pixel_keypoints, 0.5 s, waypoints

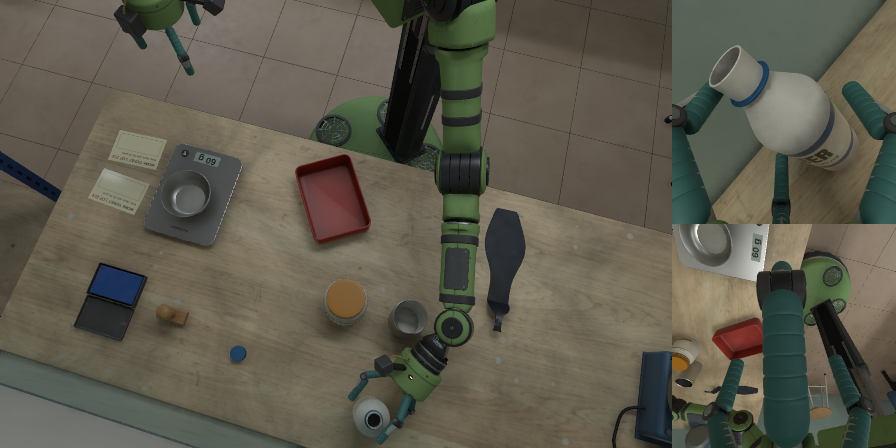R -273 -304 820, 0 29 96, -48 -84 26, 102. L 67 361 866, -63 78 8, -71 -61 36, 102. Camera 1035, 0 -29 -96

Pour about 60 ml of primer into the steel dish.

R316158500357277499328195501 L575724510515768505552826517
